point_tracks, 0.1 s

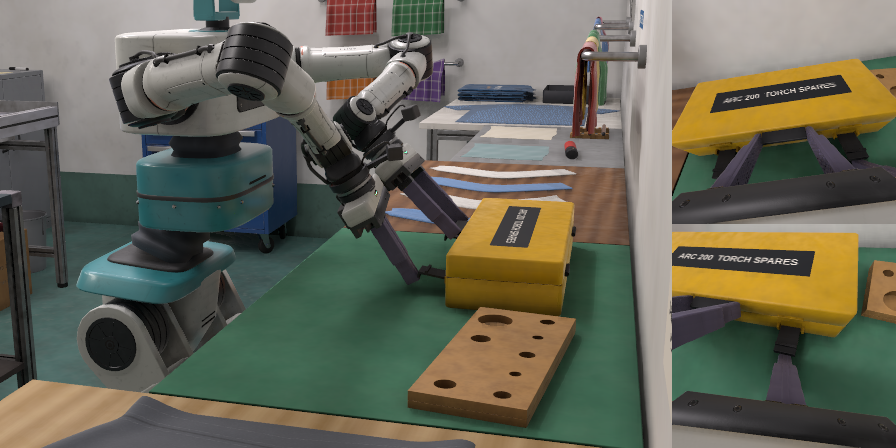R 123 83 1536, 52 81 27, -17 41 -90, 0. L 210 0 1632, 69 73 -3, -28 23 -93, 80. Base. Camera 1265, -1 -97 -23
0: (372.4, 214.7, 1.504)
1: (410.2, 270.7, 1.545)
2: (409.1, 276.2, 1.527)
10: (407.5, 173.8, 1.635)
11: (450.0, 229.9, 1.585)
12: (458.9, 217.0, 1.679)
base: (0.000, 0.000, 0.000)

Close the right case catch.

0: (374.1, 210.0, 1.500)
1: (412.4, 265.6, 1.543)
2: (411.1, 272.1, 1.522)
10: (407.9, 174.5, 1.635)
11: (450.4, 230.6, 1.587)
12: (458.9, 217.9, 1.677)
